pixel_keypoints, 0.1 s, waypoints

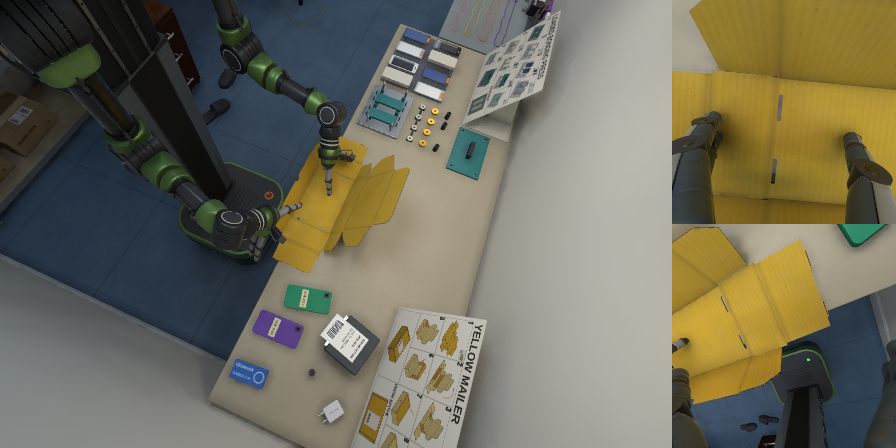R -178 24 998, 14 28 95, -65 75 -12, 126, tips 0 -103 127, 12 102 129, -12 102 129. L 5 -177 1163, 20 43 88, -39 86 -34, 126, tips 0 75 146, 12 -74 147, -12 -75 146. Base. Camera 1887, 8 -36 -93

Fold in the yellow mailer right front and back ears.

R435511504466501500425534517t500500500i500501500m500500500 L493396509492449510507404507t500495501i500500500m500514505 B500500500
